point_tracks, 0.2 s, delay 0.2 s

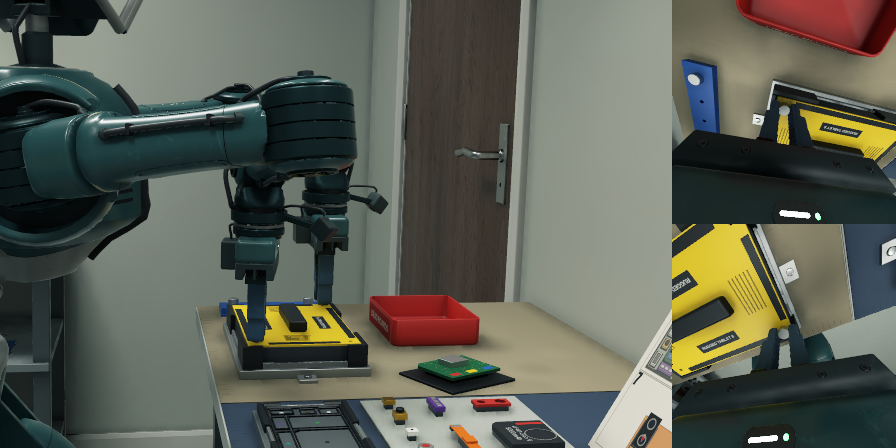R -100 132 1260, -3 99 14, 0 14 -99, 15. L -19 102 1478, -3 99 15, 21 15 -97, 14. Base. Camera 371, 3 -99 -14
0: (257.7, 233.5, 1.243)
1: (256.4, 324.6, 1.277)
2: (254.3, 331.4, 1.243)
10: (324.4, 211.8, 1.460)
11: (324.4, 295.1, 1.461)
12: (319.8, 290.1, 1.494)
base: (0.000, 0.000, 0.000)

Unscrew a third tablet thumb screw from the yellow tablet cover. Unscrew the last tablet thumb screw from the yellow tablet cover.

0: (258.5, 233.5, 1.243)
1: (247.4, 326.1, 1.268)
2: (265.1, 329.9, 1.252)
10: (324.4, 211.8, 1.460)
11: (330.9, 293.6, 1.472)
12: (313.3, 291.5, 1.483)
